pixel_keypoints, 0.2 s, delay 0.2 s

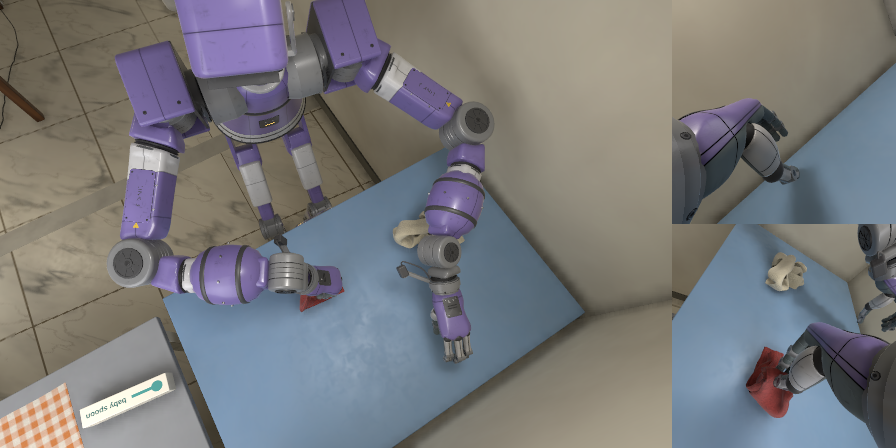R -45 152 929, -24 40 88, 95 -7 29, 4, tips 15 35 125, 21 53 126, 4 54 126, -12 47 121. L 243 271 853, 9 72 68, -20 -66 72, 53, tips 15 -13 124, 21 -80 125, 4 -80 125, -13 -81 122. Base. Camera 1785, 1 -36 -93

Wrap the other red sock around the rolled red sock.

R521554555492583526498582529t500503499i500497499m500499499r500501500 L611632500t500500500i500499500m500500500r500500499
